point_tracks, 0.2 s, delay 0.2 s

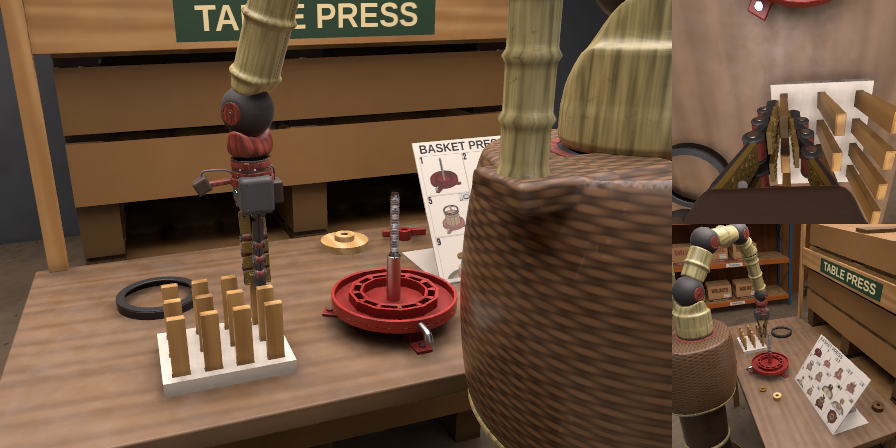R -131 87 1040, 2 94 33, 31 31 -90, 10. Base. Camera 526, -2 -95 -32
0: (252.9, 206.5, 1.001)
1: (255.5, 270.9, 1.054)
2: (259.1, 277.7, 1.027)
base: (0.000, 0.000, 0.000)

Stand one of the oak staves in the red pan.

0: (256.2, 186.5, 0.994)
1: (259.3, 253.3, 1.042)
2: (261.8, 257.6, 1.024)
